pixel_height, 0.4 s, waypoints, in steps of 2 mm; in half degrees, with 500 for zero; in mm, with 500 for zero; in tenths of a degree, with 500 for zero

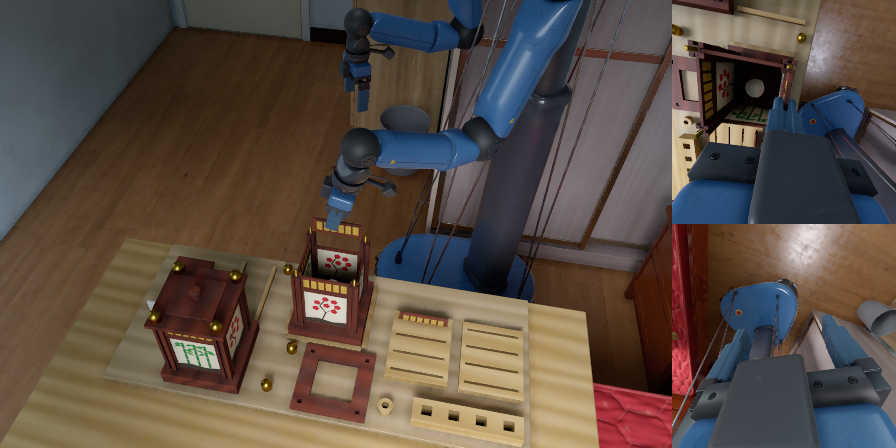R 55 957 1409, 0 100 0, -32 0 95, 94. L -8 920 883, -24 97 6, 22 0 98, 4. Base. Camera 1940, 0 72 69, 100 0 0

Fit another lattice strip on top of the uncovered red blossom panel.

R355096491 L332228499500500500496 B500500500
